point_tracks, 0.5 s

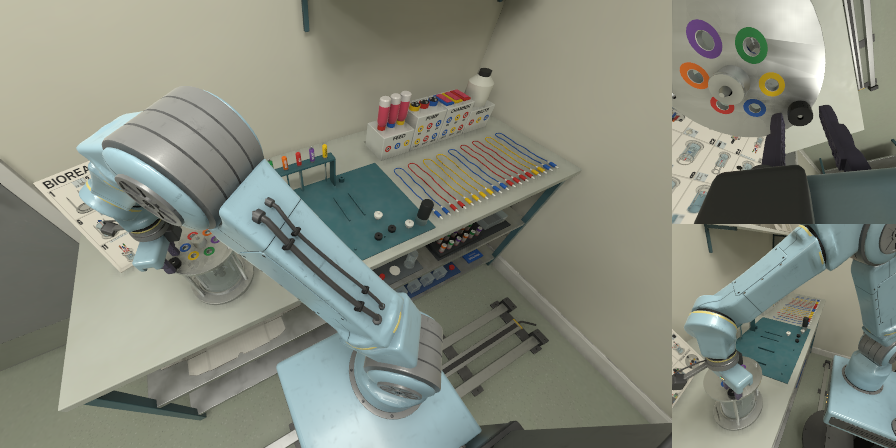R -370 67 603, 0 63 78, 17 77 -62, 36. Base. Camera 710, 0 -63 -78
0: (142.8, 218.4, 0.510)
1: (175.0, 242.4, 0.621)
2: (169.8, 262.8, 0.586)
base: (0.000, 0.000, 0.000)

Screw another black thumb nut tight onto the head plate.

0: (172.1, 196.9, 0.494)
1: (195.1, 226.1, 0.603)
2: (200.7, 244.7, 0.571)
